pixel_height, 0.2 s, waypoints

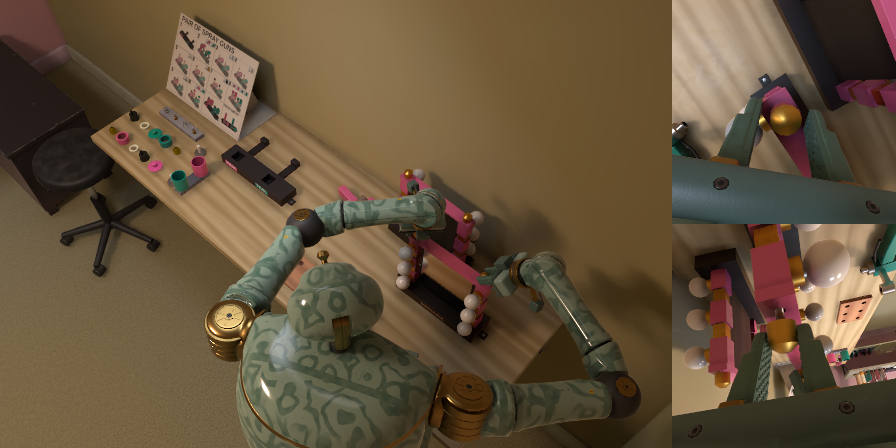R 329 1365 823, -46 78 43, -69 0 -72, 24. L 171 1374 969, 0 94 34, 100 -1 3, 38. Base. Camera 1641, -3 81 59, 100 3 0

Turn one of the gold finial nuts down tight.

R485277266498500499476 L417230267481500500500 B500500500
